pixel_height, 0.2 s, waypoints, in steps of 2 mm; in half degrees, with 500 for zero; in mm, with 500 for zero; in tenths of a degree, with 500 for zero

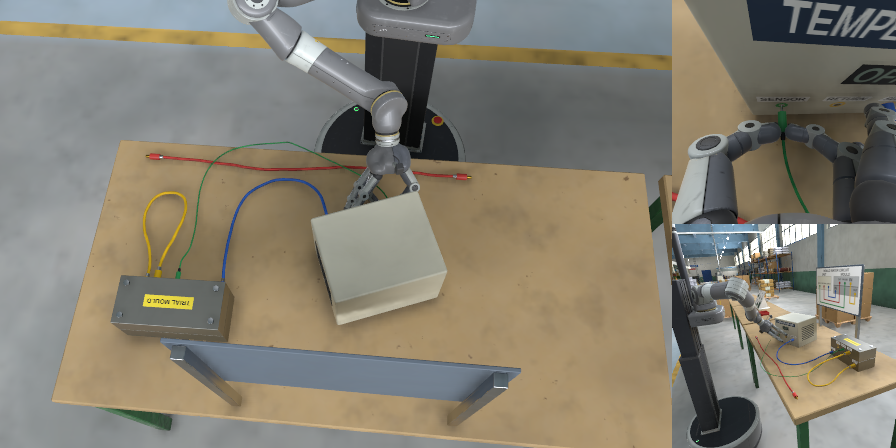R 98 1493 708, 5 76 -65, -98 -9 -18, 4, tips 0 -16 158, 30 109 169, 0 11 161, -30 108 169. Base. Camera 2408, -3 91 40, 100 3 0

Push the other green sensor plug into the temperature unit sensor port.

R390207457500500500496t500504498i500491505m500493496r500490505 B499500500
